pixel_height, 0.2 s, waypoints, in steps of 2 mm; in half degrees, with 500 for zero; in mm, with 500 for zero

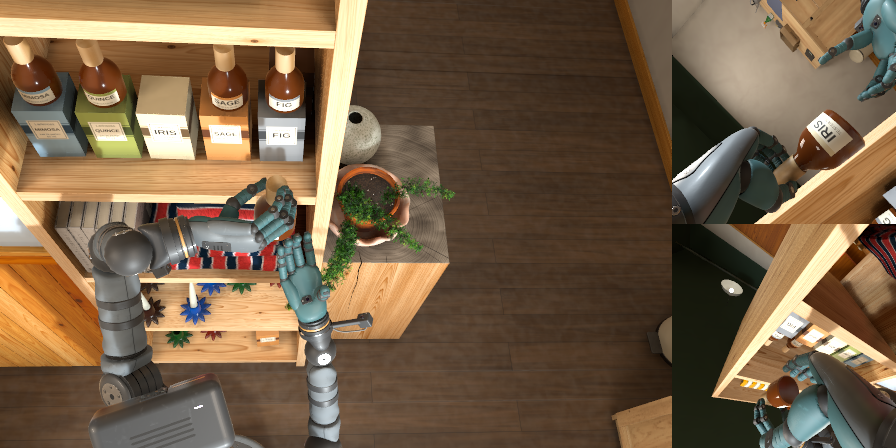R 47 995 405, 0 -100 0, -37 0 93, 90, tips 15 -6 124, 21 99 125, 4 99 125, -12 100 122, -28 99 105. L -25 808 440, 53 -3 85, -85 -8 52, 26, tips 15 -28 124, 21 -70 125, 4 -69 126, -12 -64 122, -28 -65 109. Camera 2478, 8 90 44, 100 -9 0

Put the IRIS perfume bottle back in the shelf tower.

R314263742500500499499t500500500i500500500m500499500r500500500l500500500 L187142849502457496485t501476492i499515496m500508498r500499500l500500500
